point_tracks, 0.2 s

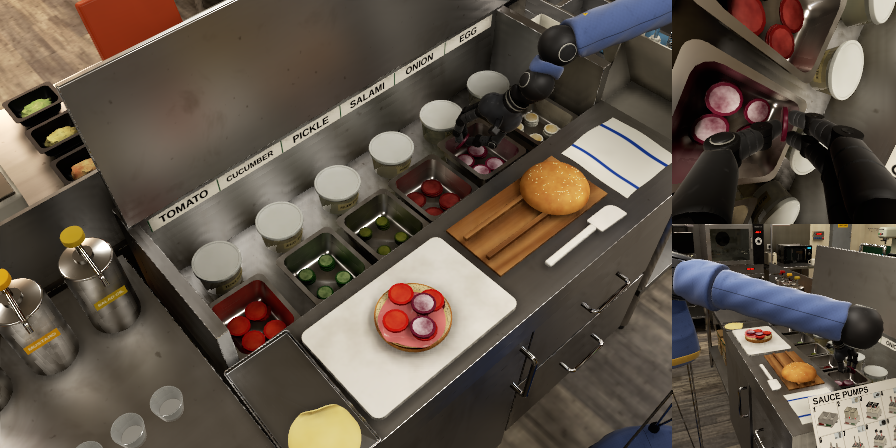R 340 -224 1801, -44 35 83, -78 -61 -15, 4, tips 0 -13 177, 15 14 178, -15 12 178. Base. Camera 1369, -7 -64 -77
0: (496.0, 113.6, 1.702)
1: (470.2, 138.9, 1.803)
2: (463.2, 133.1, 1.799)
3: (0.000, -0.013, 0.177)
4: (0.015, 0.014, 0.178)
5: (-0.015, 0.012, 0.178)
base: (0.000, 0.000, 0.000)

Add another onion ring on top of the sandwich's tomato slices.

0: (504.2, 98.4, 1.670)
1: (473.8, 124.5, 1.766)
2: (468.0, 119.7, 1.761)
3: (0.000, -0.011, 0.176)
4: (0.015, 0.012, 0.178)
5: (-0.015, 0.011, 0.177)
